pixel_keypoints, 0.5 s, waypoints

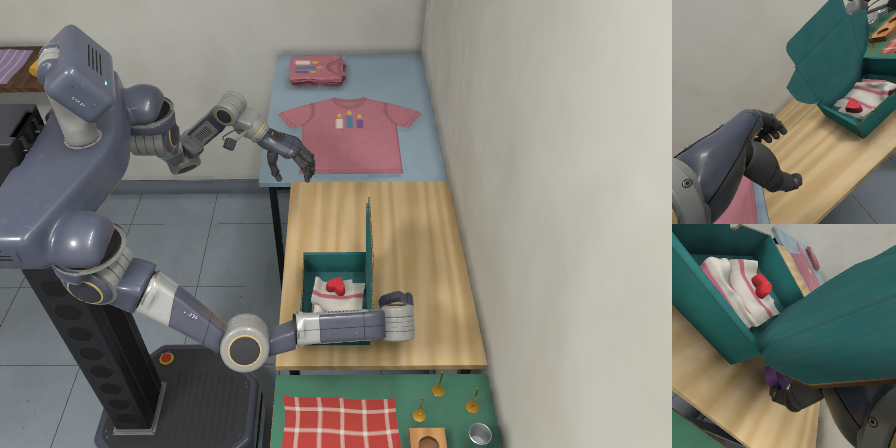R 144 240 1371, 27 60 75, -18 -74 65, 32, tips 16 22 124, 21 64 124, 4 73 126, -12 63 122, -28 65 110. L -112 -124 1507, 23 73 64, -94 -1 34, 67, tips 15 -6 125, 21 -87 125, 4 -88 125, -13 -88 122, -27 -90 109. Base. Camera 1178, -1 -71 -70

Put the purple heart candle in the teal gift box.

R548654348562710358559685354t499514497i500495498m501490497r500500500l500500500 L443372500441429501473428499t500500500i500500500l500501501 B500500500
